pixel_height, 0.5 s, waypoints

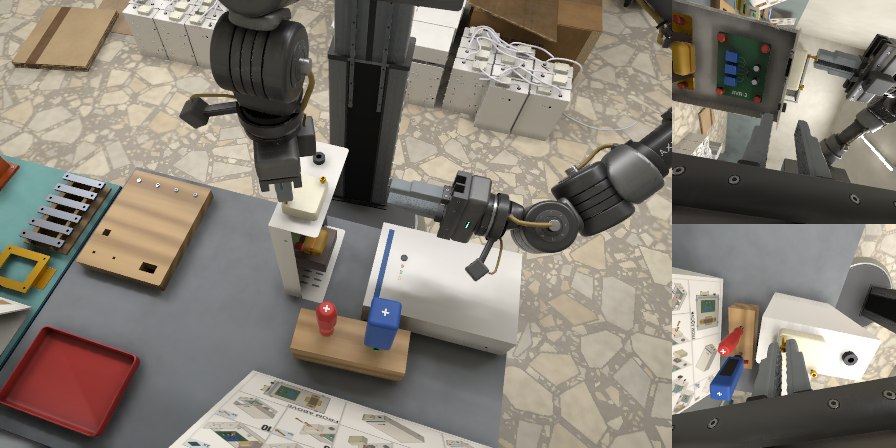R -68 480 338, 0 100 -1, -15 1 99, 7. L 92 534 366, -96 0 28, 0 -100 0, 26. Base. Camera 794, 0 86 51, 100 0 0

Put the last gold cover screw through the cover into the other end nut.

R284194299500500500493 L396193260500500500500
